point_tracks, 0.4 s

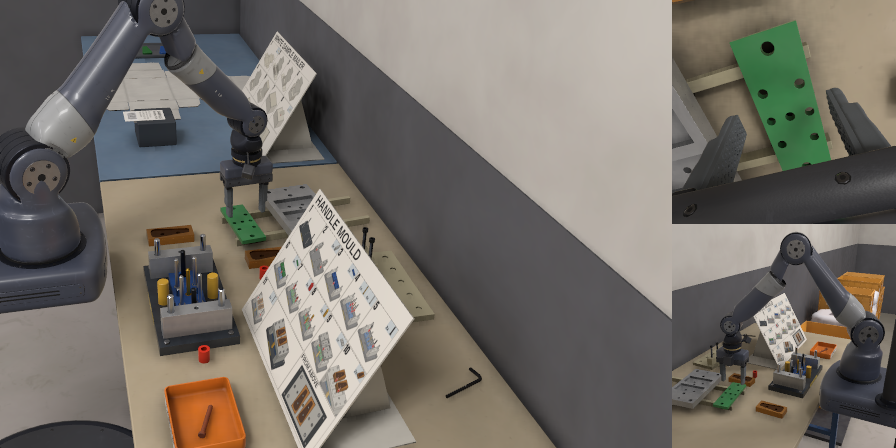R -210 -36 1693, -8 87 50, -90 15 -40, 68. Base. Camera 899, 7 -87 -49
0: (245.6, 160.9, 1.634)
1: (262.7, 204.9, 1.711)
2: (226.7, 210.3, 1.675)
base: (0.000, 0.000, 0.000)

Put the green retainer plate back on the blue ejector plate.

0: (246.0, 173.9, 1.650)
1: (262.9, 216.9, 1.728)
2: (227.2, 222.5, 1.692)
